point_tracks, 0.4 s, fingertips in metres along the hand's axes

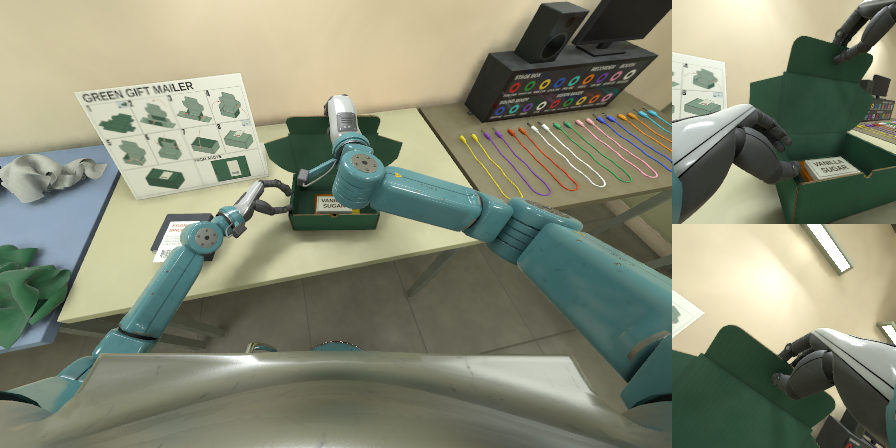R -3 -223 499, -11 -29 95, 1 -96 -29, 0, tips 18 44 122, 29 55 125, 4 55 125. L -128 -65 599, 79 6 61, 10 97 -22, 26, tips 15 -27 124, 21 -68 125, 4 -68 125. Base. Head 0 57. Camera 567, 0 -54 -84
0: (341.0, 113.3, 0.385)
1: (333.8, 127.6, 0.502)
2: (333.8, 117.9, 0.496)
3 thumb: (0.018, 0.044, 0.122)
4 index: (0.029, 0.055, 0.125)
5 middle: (0.004, 0.055, 0.125)
10: (240.1, 192.4, 0.525)
11: (287.5, 207.1, 0.594)
12: (286.7, 190.7, 0.604)
13 thumb: (0.015, -0.027, 0.124)
14 index: (0.021, -0.068, 0.125)
15 middle: (0.004, -0.068, 0.125)
base: (0.000, 0.000, 0.000)
head: (0.001, 0.999)

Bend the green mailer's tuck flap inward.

0: (339.7, 152.8, 0.426)
1: (333.1, 141.9, 0.531)
2: (333.1, 133.0, 0.520)
3 thumb: (0.018, 0.063, 0.112)
4 index: (0.020, 0.040, 0.118)
5 middle: (0.004, 0.047, 0.121)
10: (240.3, 193.1, 0.529)
11: (287.3, 209.2, 0.597)
12: (286.4, 190.6, 0.609)
13 thumb: (0.006, -0.020, 0.124)
